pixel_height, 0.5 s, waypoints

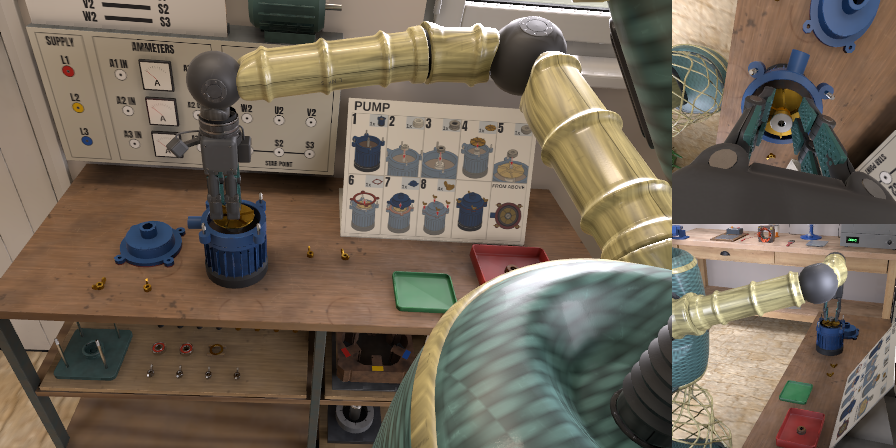R -162 531 723, 0 100 0, -9 0 100, 34. Base. Camera 693, 5 62 79, 100 -7 0

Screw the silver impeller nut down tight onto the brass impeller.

R232201162500501500466 B500500500
